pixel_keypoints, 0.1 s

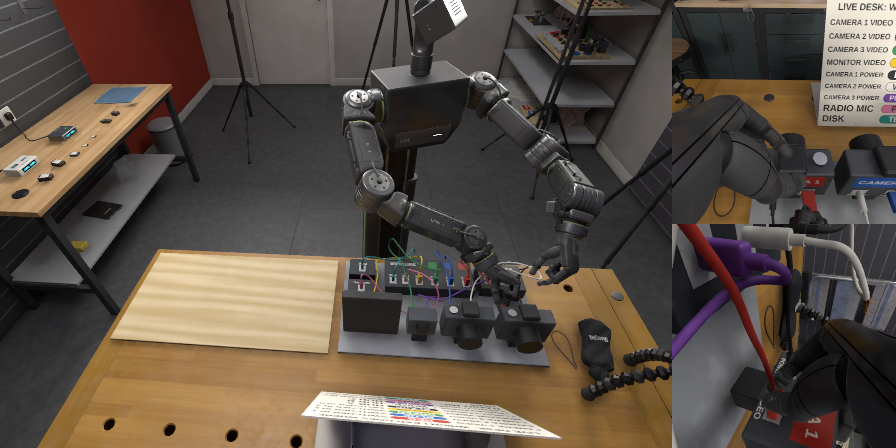R 454 223 987, -4 99 -12, 100 3 -9, 0, tips 14 27 105, 16 39 104, 5 38 55, -9 35 49, -18 35 44. L 479 125 874, -59 63 50, -25 -73 63, 8, tips 12 -24 104, 13 -54 105, 6 -36 62, -8 -33 56, -18 -32 50. Base. Camera 925, -4 -73 -68

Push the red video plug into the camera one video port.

R667560494663628493671629493t500517495i501489495m500500498r500501498l500500500 L746534499697573497702584502t500501500i500500500m500500500r500500499l500500500 B500500500
